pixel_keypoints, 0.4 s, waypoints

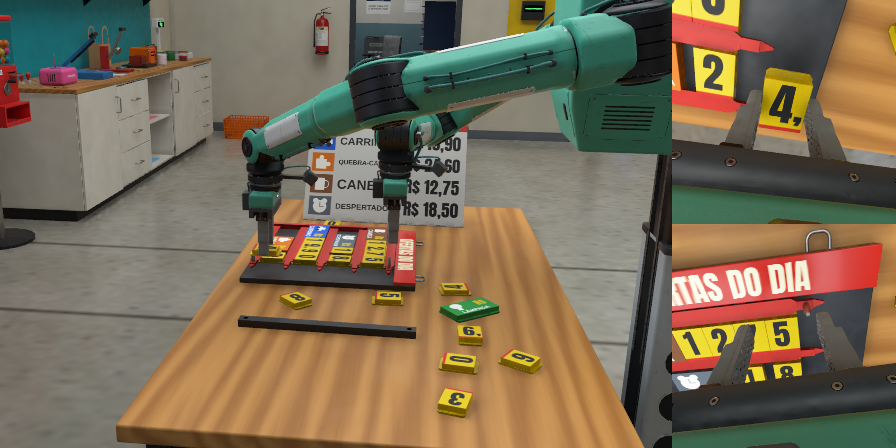R 119 18 1563, -2 96 28, -5 28 -96, 58. L -144 44 1531, -2 96 28, -9 28 -95, 39. Base. Camera 1403, 1 -96 -28

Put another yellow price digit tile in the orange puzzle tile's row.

R560429499 L429470506428559509432547503 B500500500
